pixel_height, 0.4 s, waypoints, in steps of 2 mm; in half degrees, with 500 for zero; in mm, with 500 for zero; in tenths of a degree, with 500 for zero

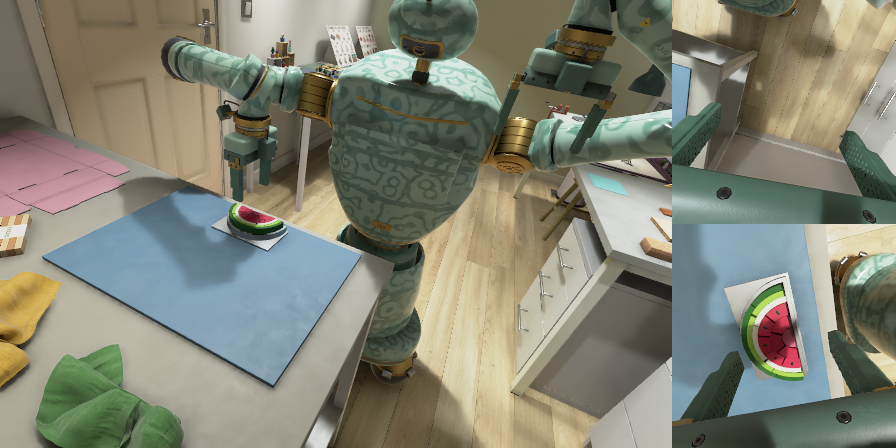R -127 355 637, 0 100 0, 42 0 91, 79. L 355 141 545, 0 100 0, 94 0 -34, 110. Base. Camera 1218, 8 55 83, 99 -15 0

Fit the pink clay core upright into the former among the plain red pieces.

R235164453500500500531 B500500500
